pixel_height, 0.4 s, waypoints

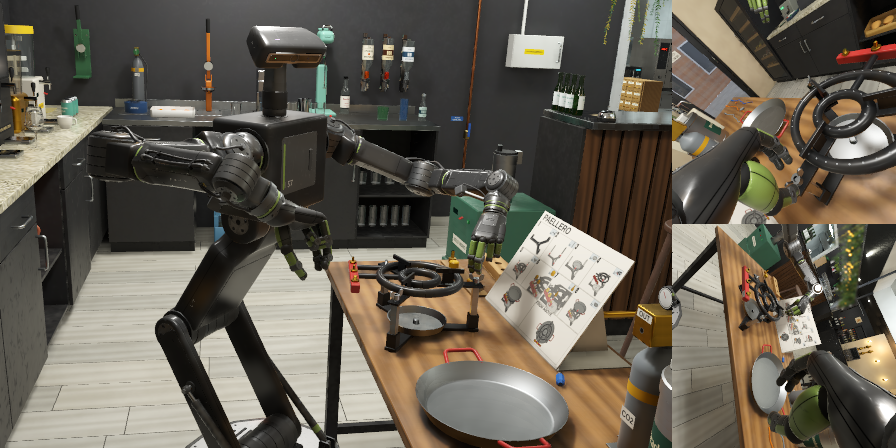R -25 419 1136, 38 91 -19, 63 -10 77, 34, tips 15 22 124, 24 72 126, 6 71 125, -10 41 66, -21 39 60. L 381 560 1576, -3 100 -5, 41 6 91, 26, tips 16 -26 125, 24 -67 125, 6 -67 125, -10 -41 65, -22 -40 58. Base. Camera 734, 1 28 96, 100 -5 0

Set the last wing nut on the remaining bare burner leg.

R310267315500500500501t500499500m501501500r500500499l500500500 L478255201500500500499t500501500i500500500m500500501r500500500l501501502 B500500500
